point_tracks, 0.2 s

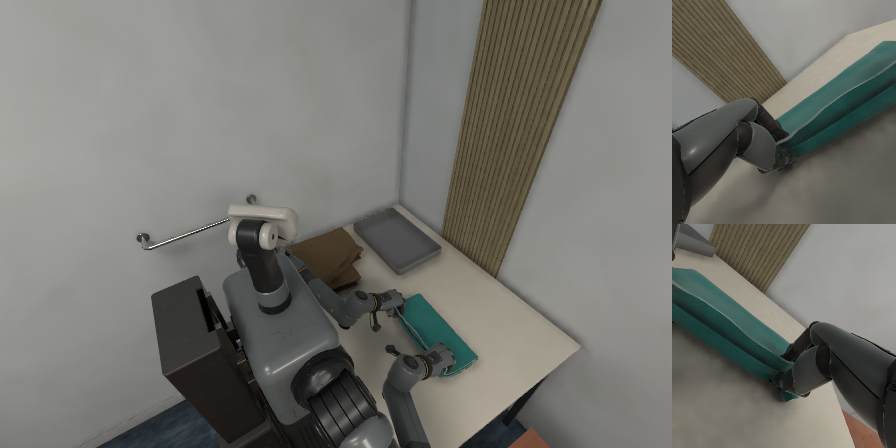R 329 438 1004, 36 60 72, 80 -59 9, 3, tips 17 33 124, 24 52 126, 6 53 125, -13 48 121. L 230 322 1154, 37 61 70, -80 59 -10, 3, tips 17 -32 124, 24 -50 125, 6 -52 126, -13 -48 121. Base. Camera 1034, -8 -76 -64
0: (433.5, 349.2, 0.918)
1: (435.8, 363.2, 1.003)
2: (441.3, 358.6, 1.005)
3: (0.017, 0.033, 0.124)
4: (0.024, 0.052, 0.126)
5: (0.006, 0.053, 0.125)
6: (-0.013, 0.048, 0.121)
10: (390.0, 296.3, 1.070)
11: (395.6, 313.1, 1.153)
12: (400.5, 309.2, 1.155)
13: (0.017, -0.032, 0.124)
14: (0.024, -0.050, 0.125)
15: (0.006, -0.052, 0.126)
16: (-0.013, -0.048, 0.121)
base: (0.000, 0.000, 0.000)

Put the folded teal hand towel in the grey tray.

0: (435.0, 346.7, 0.910)
1: (437.6, 360.7, 0.996)
2: (442.5, 356.7, 0.998)
3: (0.023, 0.073, 0.104)
4: (0.022, 0.028, 0.113)
5: (0.006, 0.040, 0.118)
6: (-0.012, 0.048, 0.121)
10: (390.9, 293.9, 1.063)
11: (396.7, 310.6, 1.146)
12: (401.1, 307.2, 1.148)
13: (0.022, -0.074, 0.104)
14: (0.022, -0.027, 0.113)
15: (0.006, -0.038, 0.118)
16: (-0.012, -0.047, 0.120)
